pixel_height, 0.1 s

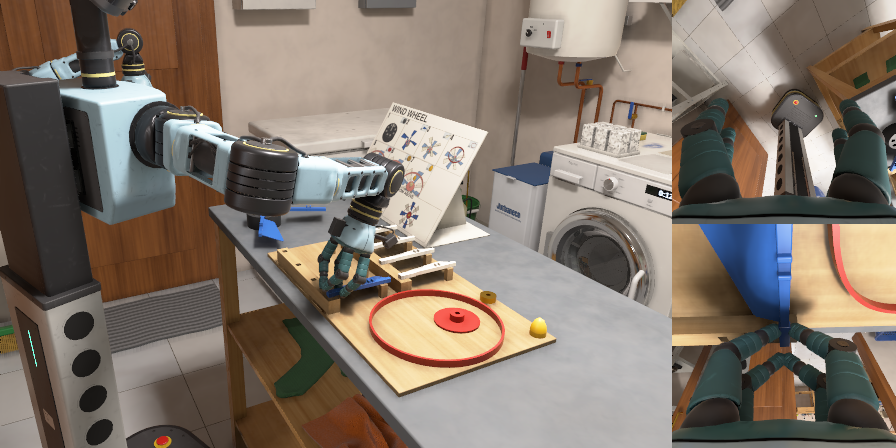R -3 498 929, -38 90 -22, 45 -2 -89, 5, tips 18 -10 129, 19 11 131, -19 5 129, -19 -5 129. L -552 337 1595, 0 100 0, 99 0 -12, 112, tips 19 66 131, 19 -66 131, -19 -66 131, -19 66 131. Base. Camera 553, 0 37 93, 100 0 0

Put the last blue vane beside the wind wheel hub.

R333281064500500500495t500525485i500462471m500469475r500532474 L139122216 B500500500
